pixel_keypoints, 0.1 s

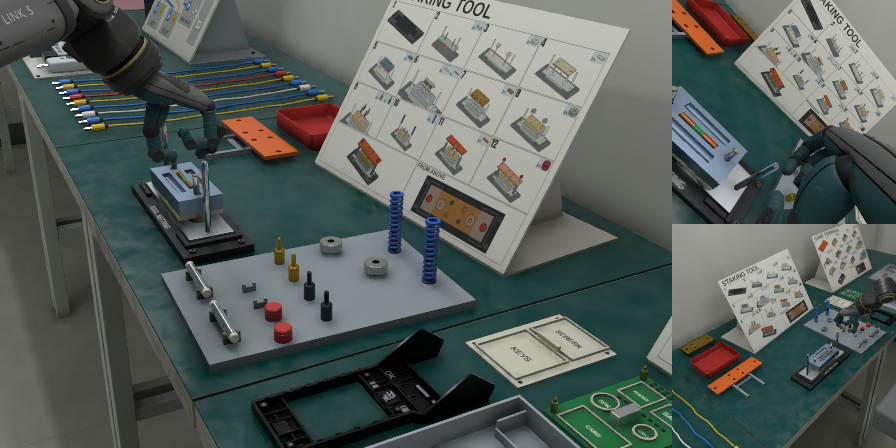R -169 -70 898, -1 91 42, 90 -18 40, 11, tips 14 23 90, 14 56 92, 6 36 62. Base. Camera 434, 1 -91 -42

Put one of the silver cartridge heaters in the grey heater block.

R346300440339466442371458444t500500500i500500500m500500500 B500500500
